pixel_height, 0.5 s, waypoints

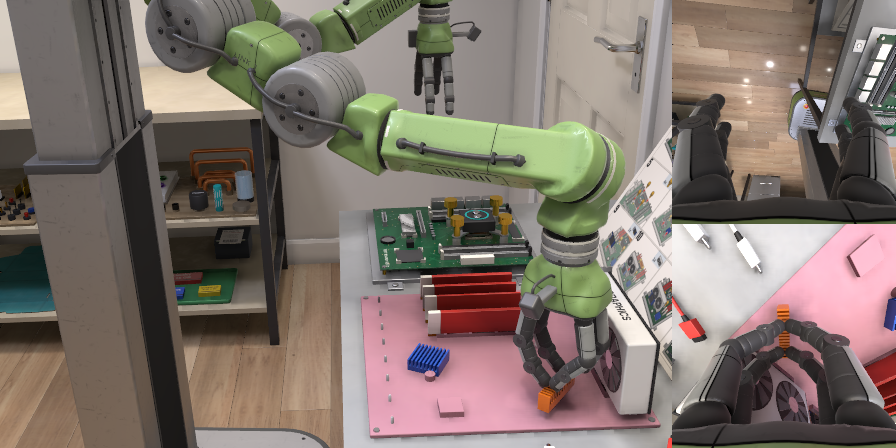R 235 541 773, 0 100 0, -77 0 64, 0, tips 18 -6 146, 18 8 147, -18 9 147, -18 -8 147. L 173 420 1533, 0 100 0, 6 0 -100, 126, tips 18 74 147, 18 -74 147, -18 -74 147, -18 74 147. Base. Camera 588, -2 41 91, 100 4 0

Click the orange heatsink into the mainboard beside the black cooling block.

R524305090500489499500t500521487i500468479m500469480r500533478 L432097169500500500500 B500500500
